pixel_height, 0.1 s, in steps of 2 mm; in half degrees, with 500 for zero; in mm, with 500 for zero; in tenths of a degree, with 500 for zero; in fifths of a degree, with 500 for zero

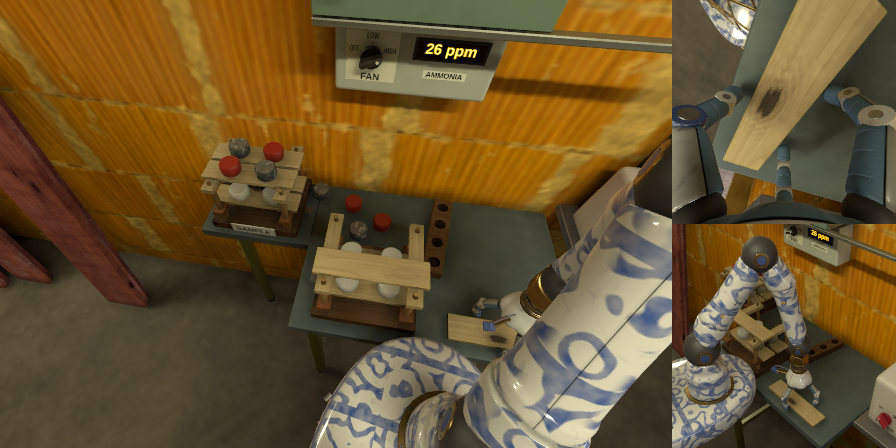R 383 733 218, 0 100 -1, 17 1 98, 100, tips 0 -58 147, 50 29 147, -50 29 147. Base. Head 18 55. Camera 1556, 0 82 57, 100 0 0

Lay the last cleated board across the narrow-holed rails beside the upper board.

R500328410500500500501t500500500i500501500m499501500 B500500500
